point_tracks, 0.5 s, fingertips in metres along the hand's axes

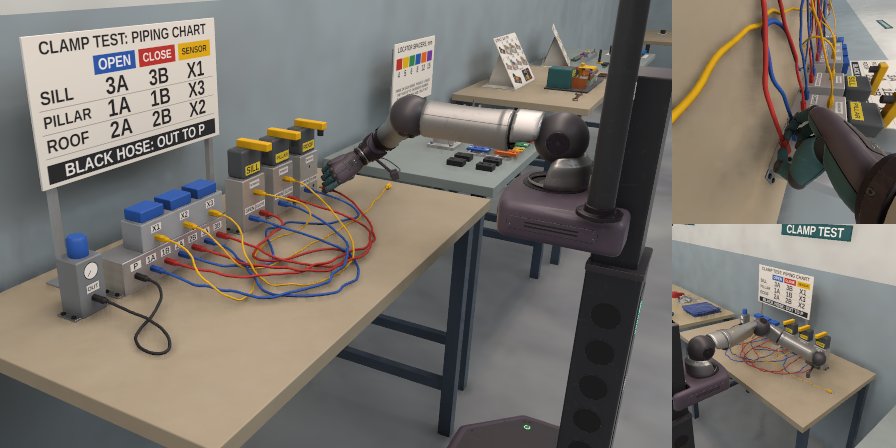R -31 -98 2005, -63 50 59, -50 32 -81, 3, tips 18 34 106, 19 58 108, 6 45 62, -10 43 55, -22 42 51. Base. Camera 671, 2 -93 -37
0: (351.0, 167.0, 1.934)
1: (326.5, 188.4, 2.014)
2: (322.6, 190.6, 1.996)
3 thumb: (0.018, 0.034, 0.106)
4 index: (0.019, 0.058, 0.108)
5 middle: (0.006, 0.045, 0.062)
6 ring: (-0.010, 0.043, 0.055)
7 little: (-0.022, 0.042, 0.051)
base: (0.000, 0.000, 0.000)

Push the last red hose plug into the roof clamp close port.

0: (347.9, 165.1, 1.939)
1: (324.2, 187.7, 2.017)
2: (320.8, 189.6, 2.001)
3 thumb: (0.019, 0.042, 0.102)
4 index: (0.020, 0.050, 0.104)
6 ring: (-0.010, 0.044, 0.055)
7 little: (-0.021, 0.042, 0.051)
